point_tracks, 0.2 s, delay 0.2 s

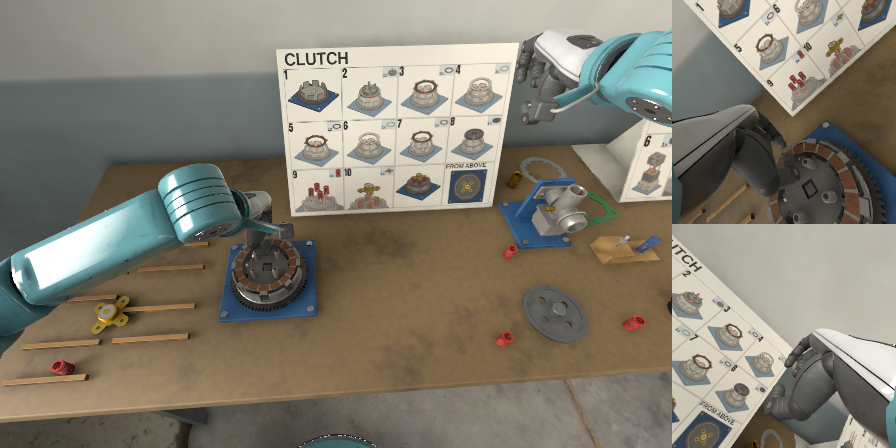R 272 -189 461, 2 18 98, 0 -98 18, 18, tips 17 23 106, 17 70 108, 6 43 74. L -122 30 552, 6 67 74, 2 74 -67, 5, tips 18 -32 108, 18 -59 108, 7 -45 63. Base. Camera 1302, 0 -61 -79
0: (579.7, 31.5, 0.344)
1: (520.4, 107.2, 0.458)
2: (517.6, 83.8, 0.465)
3: (0.017, 0.023, 0.106)
4: (0.017, 0.070, 0.108)
5: (0.006, 0.043, 0.074)
10: (248.1, 189.4, 0.464)
11: (265.2, 245.8, 0.544)
12: (267.0, 234.8, 0.561)
13: (0.018, -0.032, 0.108)
14: (0.018, -0.059, 0.108)
15: (0.007, -0.045, 0.063)
base: (0.000, 0.000, 0.000)

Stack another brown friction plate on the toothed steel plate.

4: (0.016, 0.070, 0.108)
10: (249.0, 193.5, 0.471)
11: (266.5, 247.5, 0.553)
12: (267.9, 238.7, 0.566)
13: (0.018, -0.038, 0.104)
14: (0.019, -0.054, 0.106)
